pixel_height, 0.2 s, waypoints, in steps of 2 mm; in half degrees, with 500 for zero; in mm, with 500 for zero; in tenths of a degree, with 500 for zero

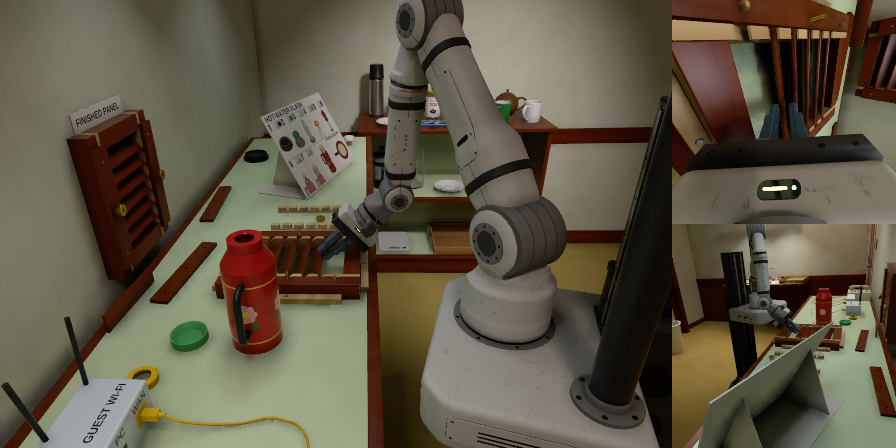R -42 553 967, -74 67 4, -67 -74 4, 14. Base. Camera 1401, -1 44 90, 100 3 0

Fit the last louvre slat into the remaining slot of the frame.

R324236444499501495517 B500500500
